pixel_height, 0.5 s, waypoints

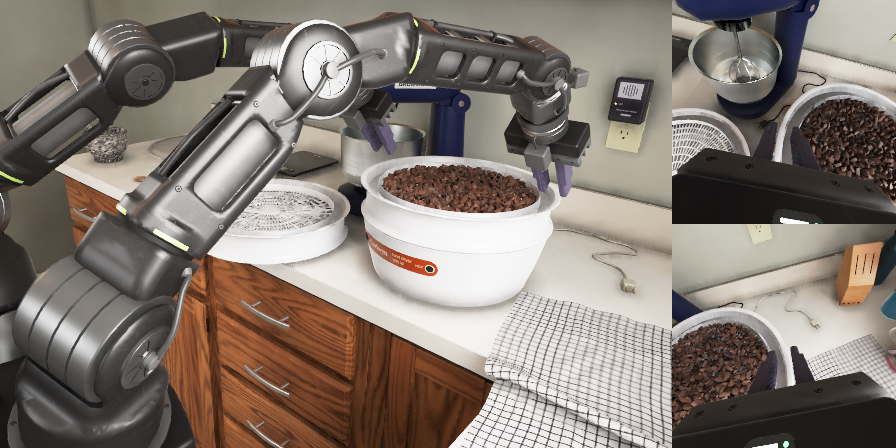R 372 282 858, 42 77 49, 76 0 -65, 24. L 106 283 1088, 42 77 49, 76 0 -65, 24. Camera 508, 1 39 92, 100 -3 0

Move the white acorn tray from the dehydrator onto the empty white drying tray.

R549204189 L382161189500500500500
